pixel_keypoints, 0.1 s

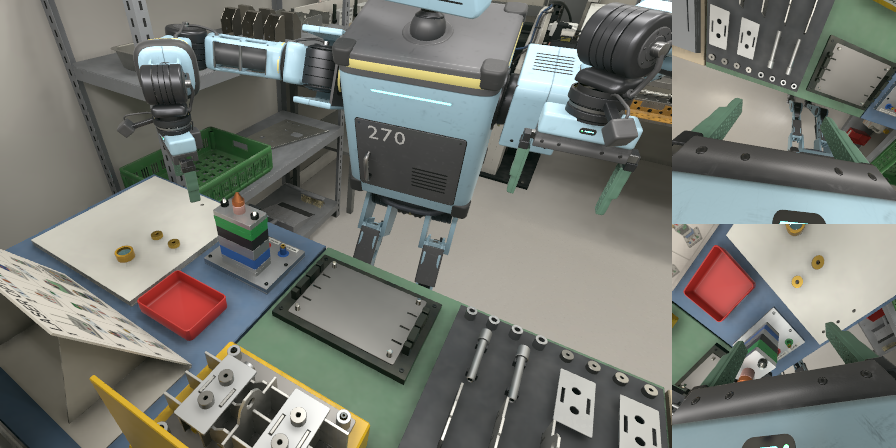R -320 -89 845, -4 79 61, -52 -53 67, 110. L 322 -44 577, -4 79 61, -91 -28 31, 110. Base. Camera 648, 3 -79 -61

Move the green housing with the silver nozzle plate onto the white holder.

R359351470384452479355414468 L752336500
